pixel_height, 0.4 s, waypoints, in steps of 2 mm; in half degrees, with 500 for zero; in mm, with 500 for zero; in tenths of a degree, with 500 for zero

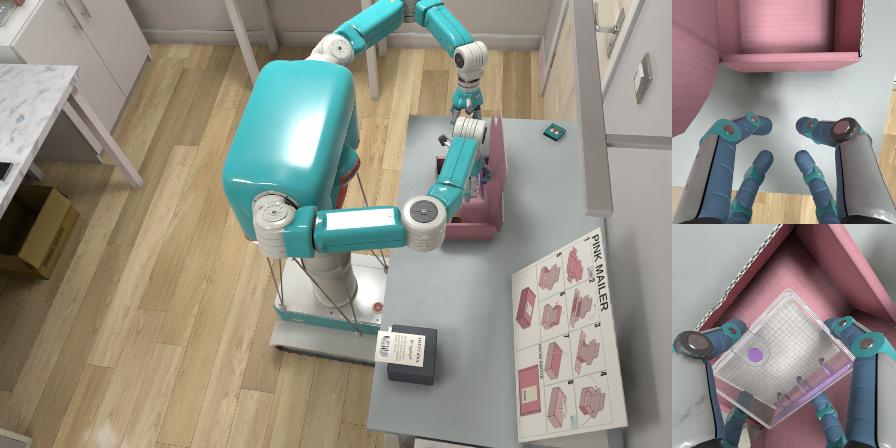R 202 1244 877, 5 100 5, 100 -5 -9, 82, tips 0 -51 123, 52 0 123, 0 44 123, -53 0 123. L 221 1240 1069, -3 96 -26, -77 -19 -61, 34, tips 0 24 123, 23 0 123, 0 -24 123, -24 0 123. Base. Camera 2160, -11 85 52, 99 12 0

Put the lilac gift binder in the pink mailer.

R465173458500499500485t500510500i485497499m499484498r517497500 L464125460500500500501i500500500m500500500r500500500 B500500500
